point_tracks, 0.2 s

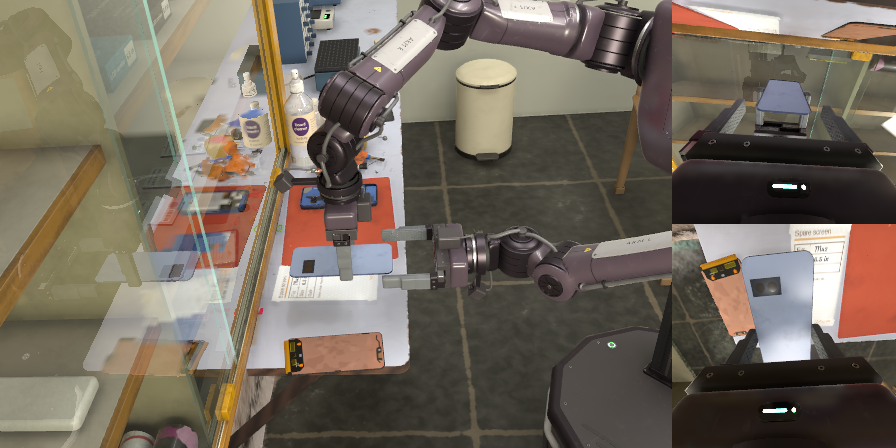R 18 53 1115, 9 81 58, 5 -58 81, 77. L 87 54 1112, -99 5 10, -5 59 -81, 110. Camera 1555, -9 -81 -58
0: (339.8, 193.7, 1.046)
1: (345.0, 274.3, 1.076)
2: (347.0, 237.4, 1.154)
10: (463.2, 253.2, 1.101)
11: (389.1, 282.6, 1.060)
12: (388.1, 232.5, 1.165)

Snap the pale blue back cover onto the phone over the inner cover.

0: (340.1, 193.1, 1.048)
1: (345.3, 272.4, 1.080)
2: (347.2, 237.7, 1.154)
10: (482.1, 252.9, 1.098)
11: (408.7, 282.2, 1.056)
12: (405.8, 232.1, 1.162)
